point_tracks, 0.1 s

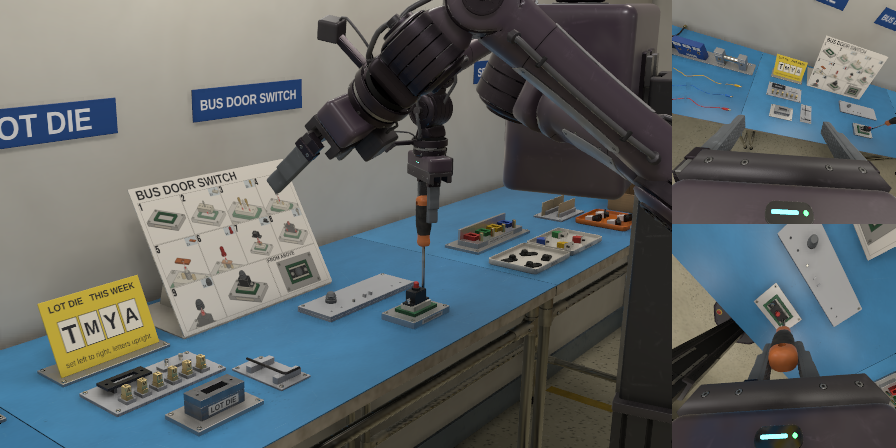R 181 -19 1614, 0 97 26, -30 -25 92, 31. L -28 -70 955, -55 48 68, 59 -36 72, 110. Base. Camera 1510, 0 -97 -26
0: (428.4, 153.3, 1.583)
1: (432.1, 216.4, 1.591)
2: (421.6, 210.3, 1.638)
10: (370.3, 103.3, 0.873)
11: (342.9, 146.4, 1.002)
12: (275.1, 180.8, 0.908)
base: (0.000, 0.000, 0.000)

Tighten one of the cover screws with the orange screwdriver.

0: (429.3, 154.2, 1.581)
1: (426.5, 216.9, 1.593)
2: (427.8, 211.5, 1.633)
10: (370.5, 103.3, 0.873)
11: (343.0, 146.4, 1.003)
12: (275.2, 180.7, 0.908)
